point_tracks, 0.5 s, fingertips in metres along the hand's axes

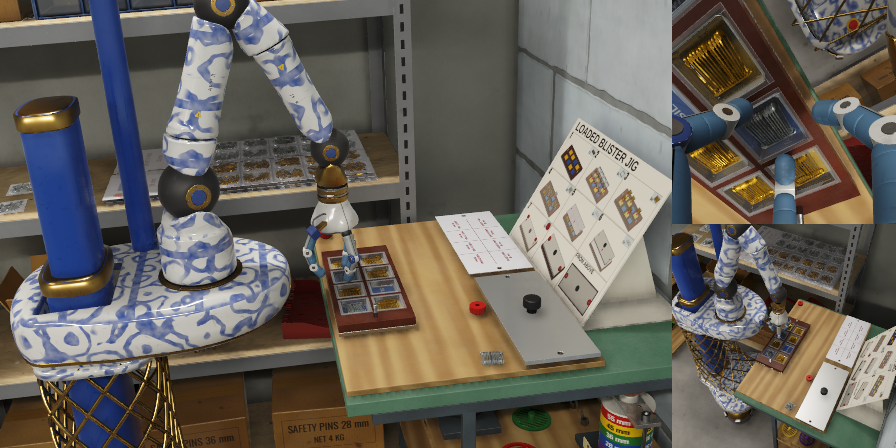R 4 89 1622, 6 92 39, -57 -29 77, 52, tips 0 -35 147, 28 16 146, -30 18 147. Base. Camera 766, -6 -92 -39
0: (333.1, 211.6, 1.576)
1: (347.3, 273.7, 1.594)
2: (326.6, 261.7, 1.650)
3 thumb: (0.000, -0.035, 0.147)
4 index: (0.028, 0.016, 0.146)
5 middle: (-0.030, 0.018, 0.147)
base: (0.000, 0.000, 0.000)

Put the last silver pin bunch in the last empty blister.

0: (333.1, 207.8, 1.572)
1: (347.8, 270.3, 1.589)
2: (326.3, 257.9, 1.647)
3 thumb: (0.000, -0.036, 0.147)
4 index: (0.030, 0.018, 0.147)
5 middle: (-0.031, 0.018, 0.146)
